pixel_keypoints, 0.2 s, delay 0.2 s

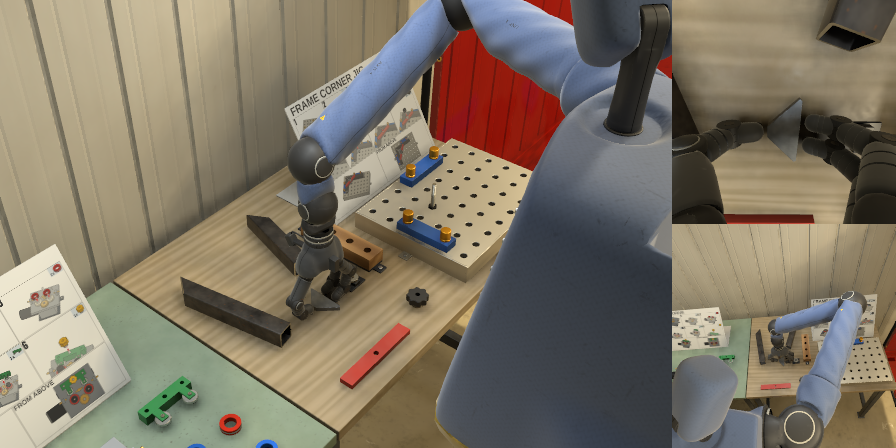R -34 169 1765, 0 78 62, 68 -46 57, 47, tips 0 -36 158, 15 33 159, -15 33 160. Base. Camera 1238, 0 -78 -63

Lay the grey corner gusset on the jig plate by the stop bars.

R482555501474629503492609498t500509501i500493500m500493500 B500500500
